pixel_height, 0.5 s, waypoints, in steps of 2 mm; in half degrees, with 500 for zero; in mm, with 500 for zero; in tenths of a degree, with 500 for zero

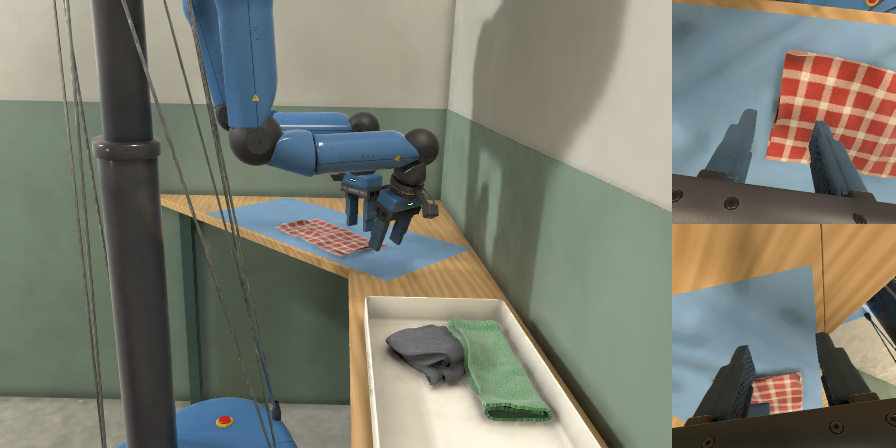R 115 369 1146, -23 94 25, -73 0 -68, 57. L 65 369 1275, 0 100 0, -63 0 78, 49. Base. Camera 1241, 1 28 96, 100 -2 0

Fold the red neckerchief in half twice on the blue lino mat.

R385239436 L359245406512500510503 B500500500
